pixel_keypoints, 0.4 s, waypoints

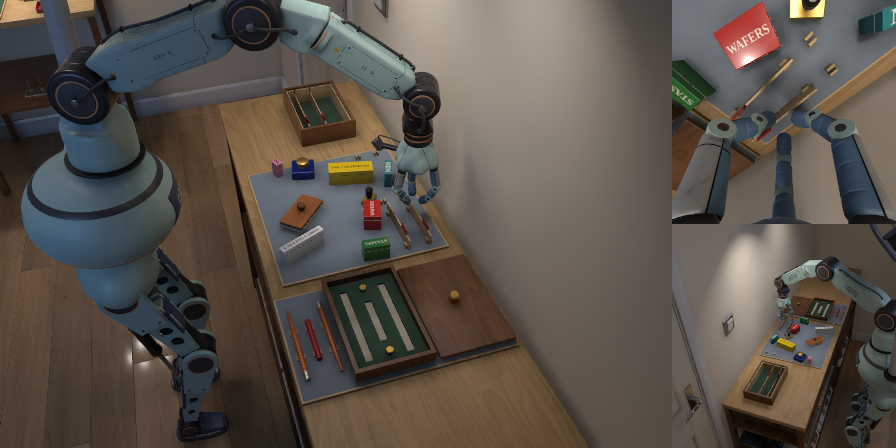R 174 -63 1344, 3 74 68, 83 -40 39, 21, tips 0 -19 146, 16 9 147, -16 9 147. Base. Camera 952, -3 -74 -67

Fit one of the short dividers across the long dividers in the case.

R593411482579480485599472481t500500500i500500500m500500500
